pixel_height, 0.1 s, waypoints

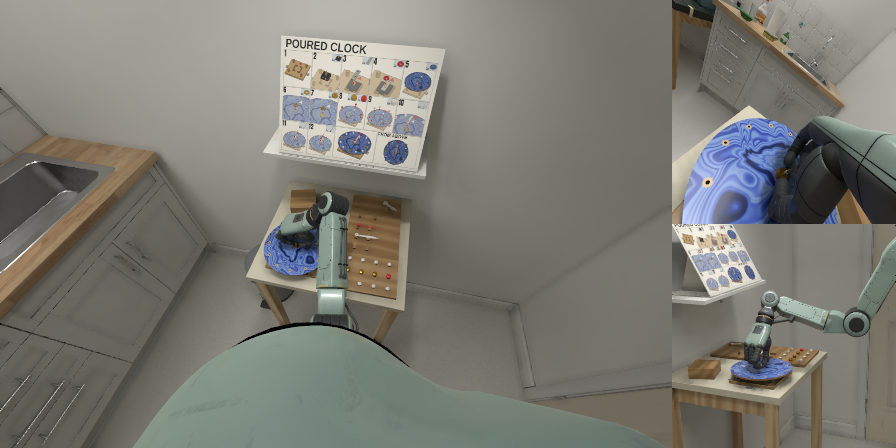R -141 780 501, -4 100 2, -97 -5 23, 11, tips 22 35 128, 24 77 130, 8 52 89, -13 48 80. Base. Head -17 53. Camera 822, 0 80 61, 100 0 0

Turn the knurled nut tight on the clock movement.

R295244041499447500501t500500500i500499500m500500500r500500499 B500500500 E504500
